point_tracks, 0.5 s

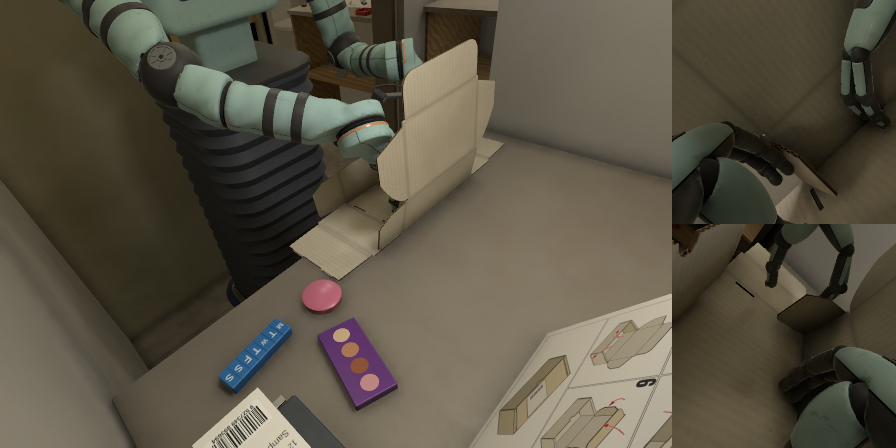R 139 -45 708, 13 76 63, 88 -38 27, 63, tips 12 2 105, 18 78 105, 4 77 105. L 218 -148 771, 23 89 39, -60 -19 78, 45, tips 13 -10 104, 18 -67 106, 3 -68 105. Base. Camera 1286, -12 -76 -63
0: (411.0, 138.8, 0.631)
1: (392.4, 206.5, 0.696)
2: (430.0, 189.9, 0.719)
3: (0.012, 0.002, 0.105)
4: (0.018, 0.078, 0.105)
5: (0.004, 0.077, 0.105)
10: (437.8, 85.7, 0.724)
11: (432.1, 147.5, 0.796)
12: (459.1, 148.8, 0.746)
13: (0.013, -0.010, 0.104)
14: (0.018, -0.067, 0.106)
15: (0.003, -0.068, 0.105)
base: (0.000, 0.000, 0.000)

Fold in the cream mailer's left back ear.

0: (410.4, 146.0, 0.638)
1: (394.7, 210.7, 0.705)
2: (425.2, 197.5, 0.724)
3: (0.014, 0.007, 0.105)
4: (0.018, 0.077, 0.105)
5: (0.003, 0.078, 0.107)
10: (429.8, 80.6, 0.723)
11: (424.4, 142.5, 0.797)
12: (450.9, 144.0, 0.747)
14: (0.018, -0.069, 0.105)
